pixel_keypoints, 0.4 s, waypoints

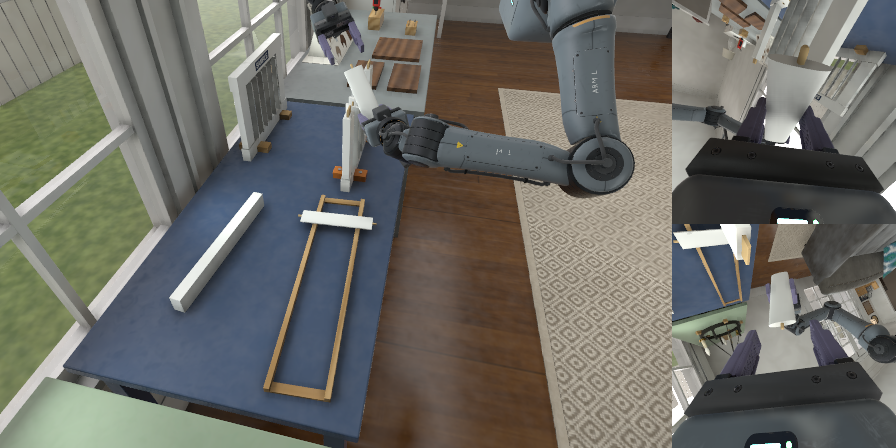R 25 -434 993, 38 89 -24, 92 -39 0, 70. L 91 -271 984, -23 -51 83, -92 40 -1, 47. Base. Camera 767, 0 -73 -68

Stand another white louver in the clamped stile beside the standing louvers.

R500219480502285479535265481 L552359501525343500545329500 B500500500
